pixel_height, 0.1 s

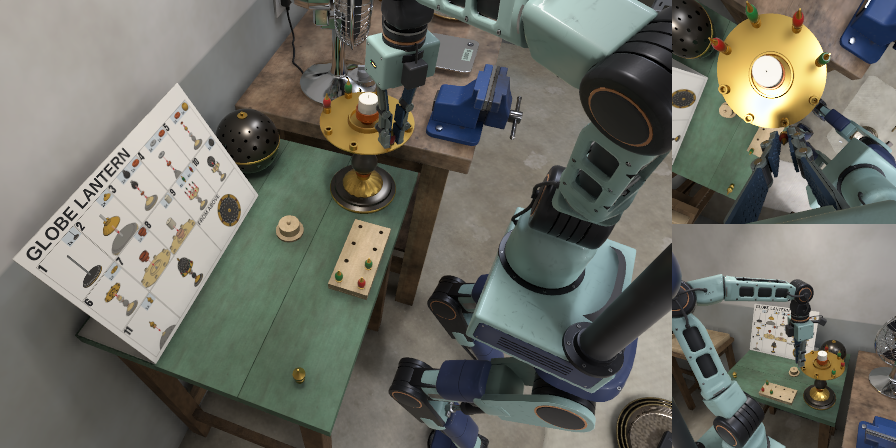R 97 550 627, -1 100 -1, 91 1 42, 15. Camera 799, 0 79 61, 100 0 0

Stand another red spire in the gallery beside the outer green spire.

R402117255501500500496
